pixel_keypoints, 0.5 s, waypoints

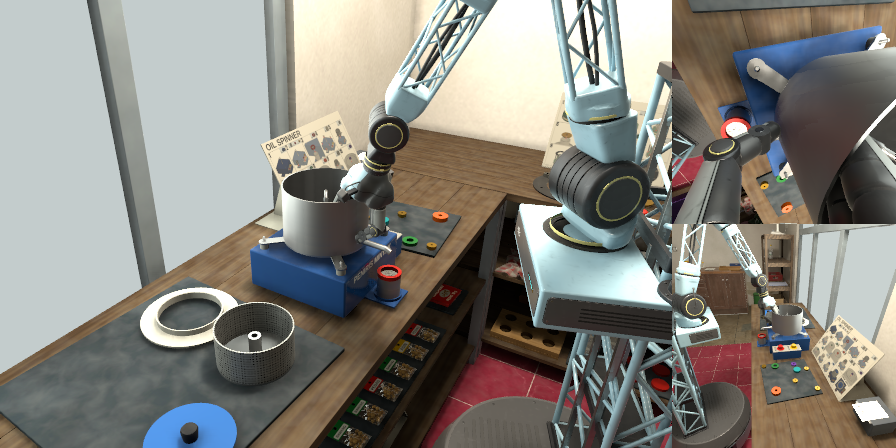R 47 16 1222, -21 76 61, -67 -57 48, 3, tips 0 -17 176, 30 14 179, 0 9 177, -30 14 178. Base. Camera 755, 1 -89 -46

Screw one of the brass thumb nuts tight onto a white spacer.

R532447500526517496513500505t500490501i500509499m500513501r500511500 B500500500
